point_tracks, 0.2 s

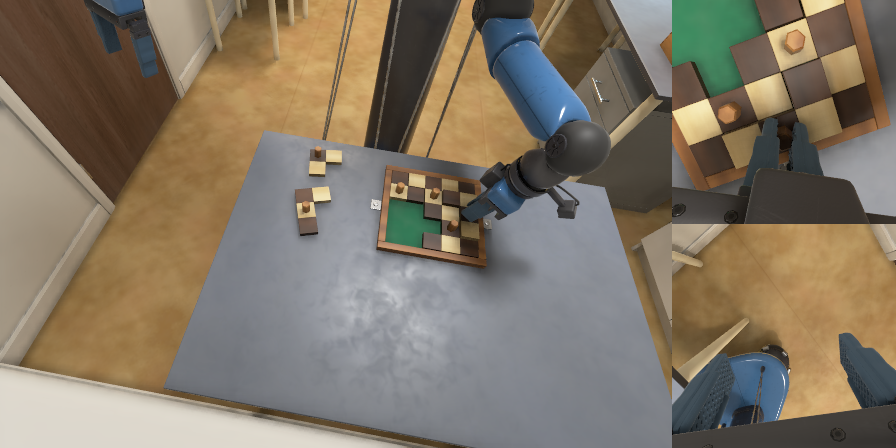R -390 -317 640, -18 59 79, -81 -55 23, 94. L 272 -27 668, -27 34 90, 63 -64 43, 14. Base. Camera 580, 6 -51 -86
0: (106.5, -17.0, 0.545)
1: (149.9, 69.0, 0.627)
2: (109.6, 42.8, 0.653)
10: (518.5, 181.7, 0.560)
11: (476.3, 203.9, 0.675)
12: (468.5, 214.5, 0.660)
base: (0.000, 0.000, 0.000)

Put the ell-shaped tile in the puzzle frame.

0: (106.5, -17.1, 0.545)
1: (149.9, 69.0, 0.627)
2: (109.6, 42.8, 0.653)
10: (516.8, 183.7, 0.564)
11: (473.7, 207.5, 0.676)
12: (469.0, 213.8, 0.668)
base: (0.000, 0.000, -0.001)
